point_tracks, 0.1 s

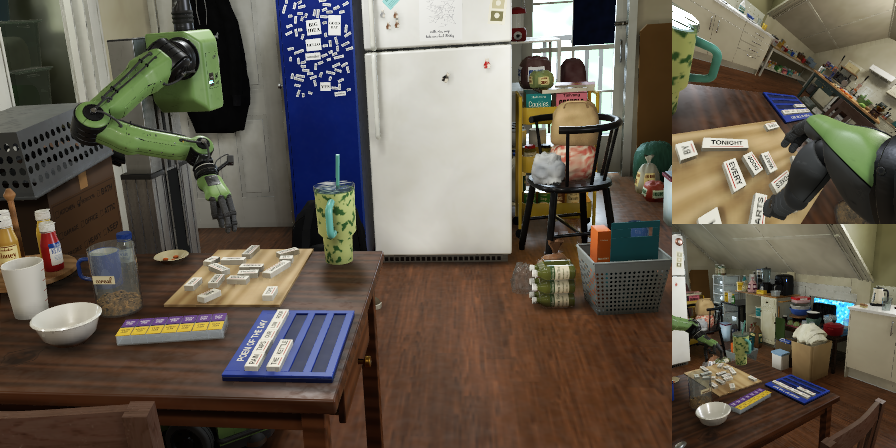R -289 3 1886, 13 97 18, 40 12 -91, 77, tips 15 1 124, 24 93 125, 6 93 125, -10 40 66. Base. Camera 653, -7 -96 -28
0: (217.7, 179.3, 1.864)
1: (220.4, 222.1, 1.930)
2: (229.9, 226.4, 1.842)
3: (0.015, 0.001, 0.124)
4: (0.024, 0.093, 0.125)
5: (0.006, 0.093, 0.125)
6: (-0.010, 0.040, 0.066)
base: (0.000, 0.000, 0.000)

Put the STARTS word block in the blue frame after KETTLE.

0: (211.0, 192.3, 1.866)
1: (208.4, 233.9, 1.933)
2: (223.1, 240.2, 1.852)
